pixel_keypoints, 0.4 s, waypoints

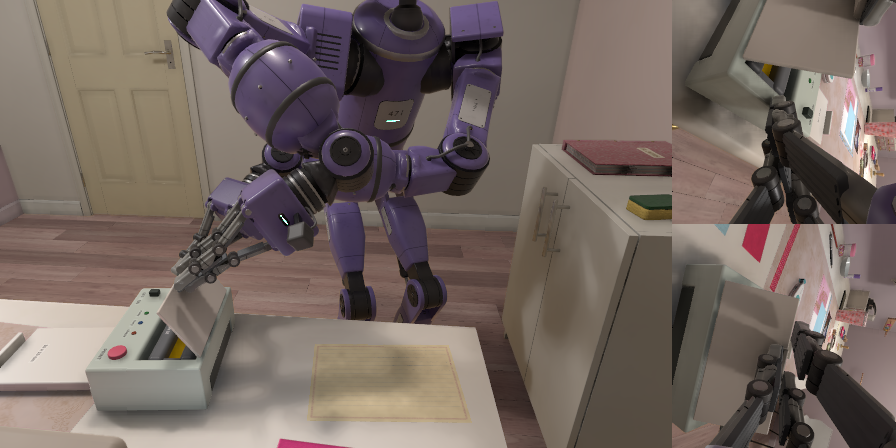R -183 64 573, -80 59 -6, -53 -76 -38, 5. L -231 78 714, -54 77 -35, -38 -59 -71, 0. Camera 449, -1 -90 -43

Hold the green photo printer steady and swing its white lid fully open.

R456499506379578493370561496 L402494502353576506360585506
